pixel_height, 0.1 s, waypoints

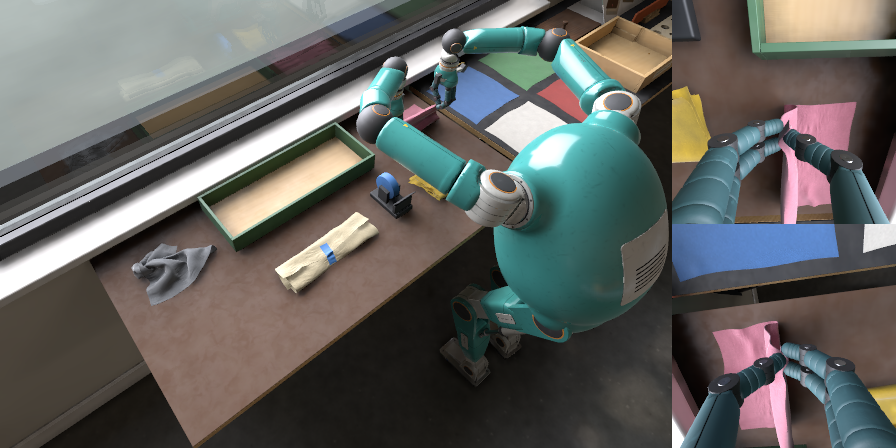R 339 1023 1288, -2 100 2, 56 2 -83, 0, tips 0 -6 143, 12 6 145, -12 6 145. L 155 1026 1157, 0 100 2, -56 -2 83, 0, tips 0 8 143, 12 -9 145, -12 -9 145. Base. Camera 1119, -2 80 60, 100 2 0

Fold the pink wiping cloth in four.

R441103099500501499501t500506497i500495498m500496498 L390131095500499500500t500495498i500503498m500504499 B500500500
